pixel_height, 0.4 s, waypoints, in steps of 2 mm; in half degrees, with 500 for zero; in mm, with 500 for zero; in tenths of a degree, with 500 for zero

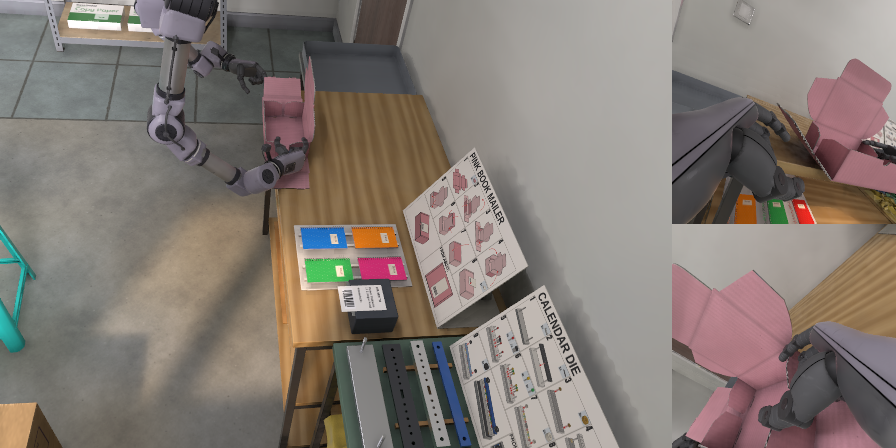R 20 1175 1409, -13 13 98, 99 7 12, 44, tips 18 6 124, 24 87 126, 5 44 73, -11 40 64, -27 38 58. L -119 1202 1722, 41 37 -83, -90 30 -31, 33, tips 15 -13 124, 23 -80 125, 5 -44 74, -11 -40 66, -27 -38 60. Base. Camera 2039, 10 73 67, 99 -14 0

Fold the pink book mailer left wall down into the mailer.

R289142430500500501503t497497500i500502499m500500500r500500499l500500500 L261083426520522490501t500500500i500501500m500500500r500500501l500500500 B500500500
